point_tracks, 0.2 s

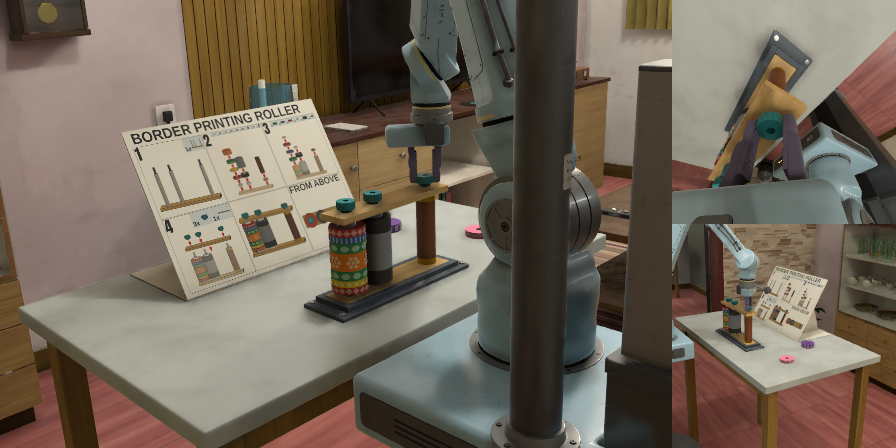R 165 -84 1300, 5 95 29, 100 -5 -3, 27. Base. Camera 489, -5 -95 -30
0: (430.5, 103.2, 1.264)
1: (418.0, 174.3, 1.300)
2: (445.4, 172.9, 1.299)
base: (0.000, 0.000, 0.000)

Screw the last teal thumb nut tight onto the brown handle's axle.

0: (431.1, 102.2, 1.267)
1: (415.0, 174.3, 1.297)
2: (449.4, 170.7, 1.308)
